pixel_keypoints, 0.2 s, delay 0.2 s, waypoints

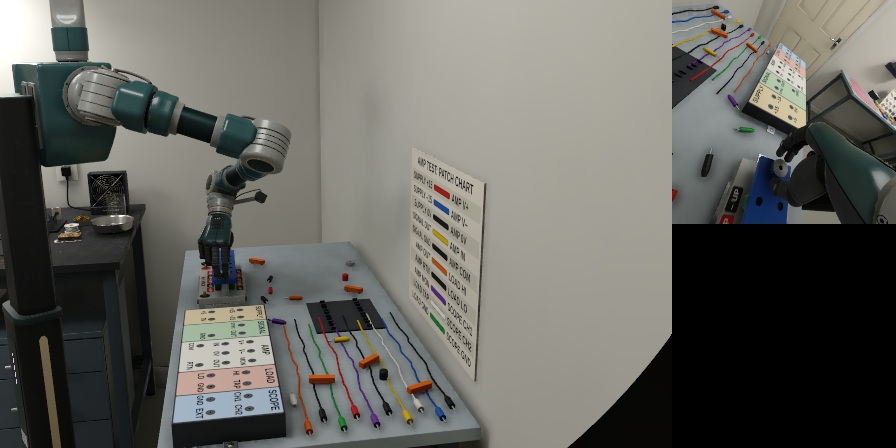R -279 117 1657, 1 96 26, -4 26 -96, 30, tips 15 24 124, 24 69 125, 6 69 125, -10 40 66, -21 39 59. Base. Camera 627, -1 -97 -26

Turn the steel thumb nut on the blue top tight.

R385499500390564498387573502t500503500i500498500m500498500r500500499l500500500 B500500500
